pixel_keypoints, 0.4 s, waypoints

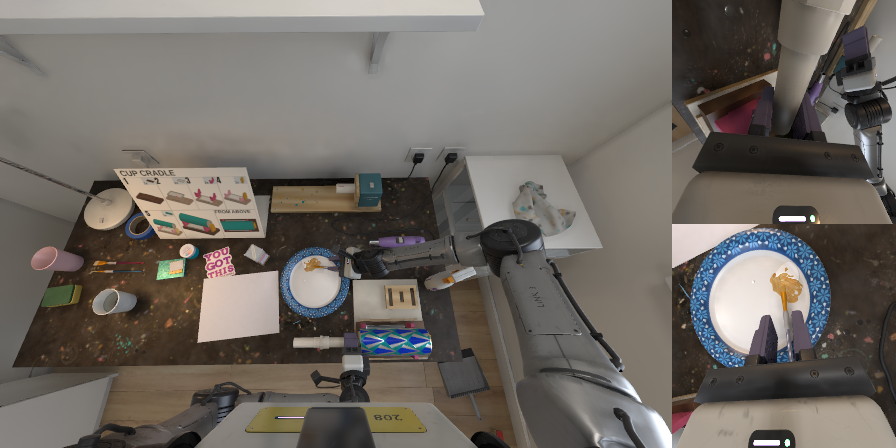R -7 142 786, -74 17 65, 11 -93 36, 21. L 44 358 685, -1 -47 88, -1 -88 -47, 26. Base. Head 0 69. Camera 864, 0 -36 -93

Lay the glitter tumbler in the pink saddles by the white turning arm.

R525556500 L516737502513662495513683509 B500500500
